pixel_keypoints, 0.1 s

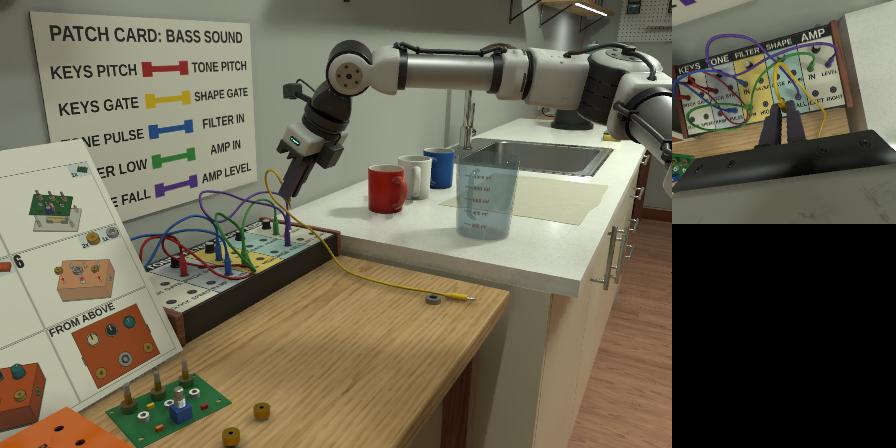R -75 -56 899, -43 74 52, 53 -27 81, 9. Base. Camera 342, 0 -95 -30

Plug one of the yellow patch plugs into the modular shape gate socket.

R474400512432474521440470513 B500500500
